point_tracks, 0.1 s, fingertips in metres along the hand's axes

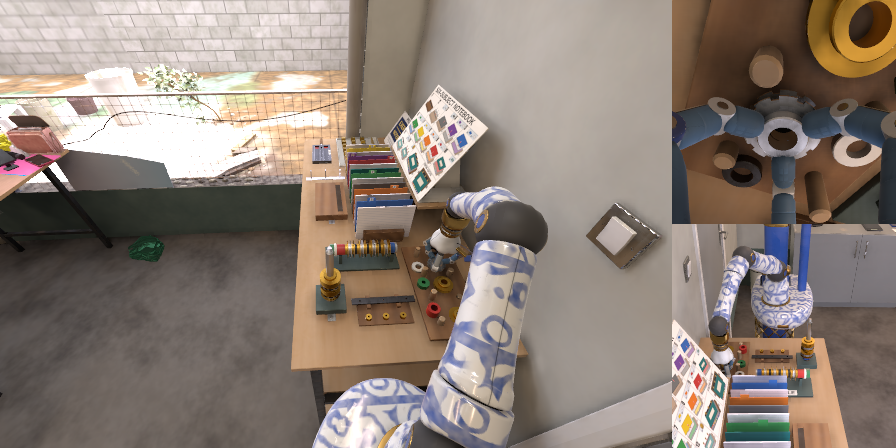R 339 132 908, -1 73 68, -100 -1 -1, 30, tips 0 -24 131, 20 11 131, -19 11 131. Base. Camera 735, 0 -74 -68
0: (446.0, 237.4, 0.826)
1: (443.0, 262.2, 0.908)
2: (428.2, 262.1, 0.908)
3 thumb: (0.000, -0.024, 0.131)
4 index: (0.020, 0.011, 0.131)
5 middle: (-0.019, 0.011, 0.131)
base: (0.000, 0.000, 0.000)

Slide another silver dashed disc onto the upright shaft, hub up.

0: (448.1, 231.3, 0.808)
1: (442.7, 257.2, 0.890)
2: (432.0, 257.1, 0.890)
3 thumb: (0.000, -0.017, 0.128)
4 index: (0.008, 0.005, 0.124)
5 middle: (-0.008, 0.005, 0.125)
